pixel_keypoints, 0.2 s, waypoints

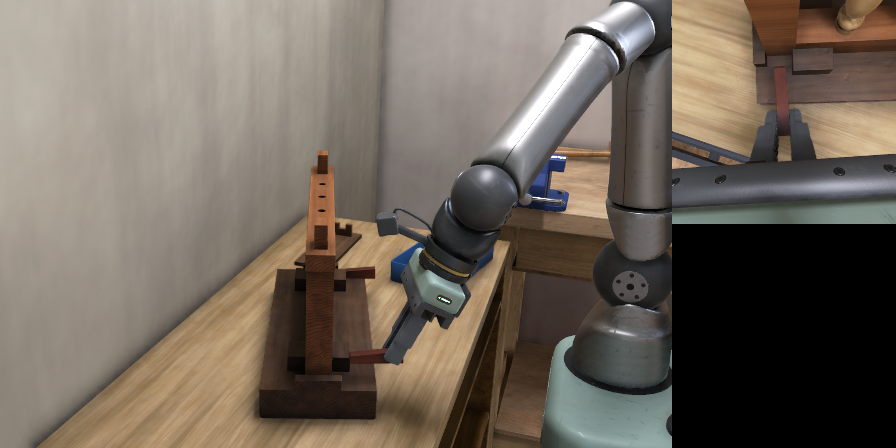R 73 158 986, -45 85 28, -6 -35 94, 11. Base. Camera 568, 2 -94 -34

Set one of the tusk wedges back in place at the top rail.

R611521485564648491562636481
